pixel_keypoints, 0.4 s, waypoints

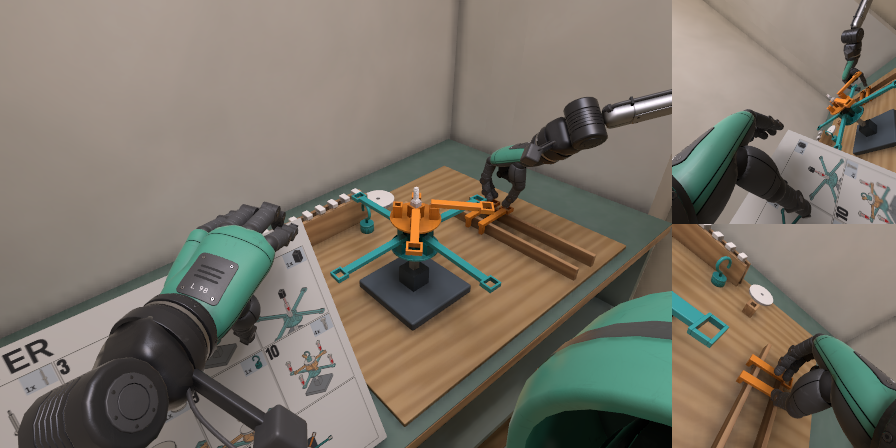R 325 -52 863, 4 77 63, -59 -49 64, 17, tips 15 31 124, 24 63 126, 7 63 126, -10 40 66, -21 39 60. L -72 58 449, 8 22 97, -32 93 -18, 96, tips 15 12 123, 21 -106 124, 4 -106 125, -13 -107 122, -28 -104 102. Base. Camera 565, -9 -81 -57

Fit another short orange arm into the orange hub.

R671406527667489522649474526t500500500r500500500l500500500 L394561500 B500500500
